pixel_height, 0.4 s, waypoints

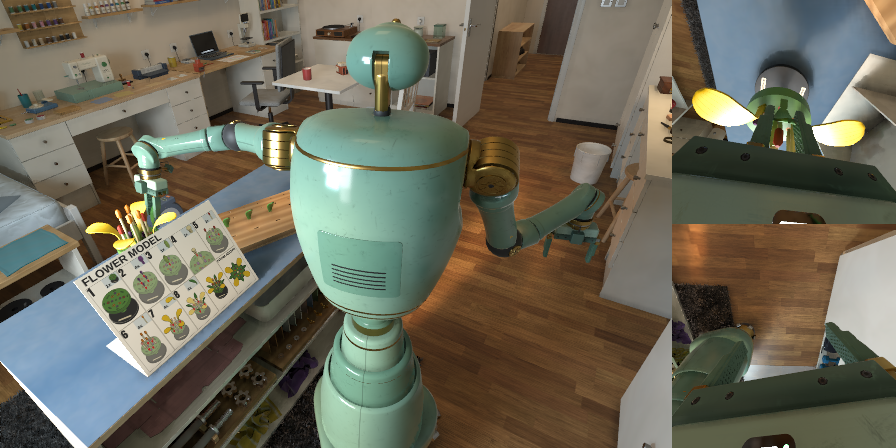R 687 834 974, 1 100 0, 95 -1 -30, 110. L -645 684 1105, -14 97 -22, 84 0 -55, 27. Base. Camera 876, -3 57 82, 100 5 0

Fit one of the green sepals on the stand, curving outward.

R566254043 L152211192500500500473 B500500500
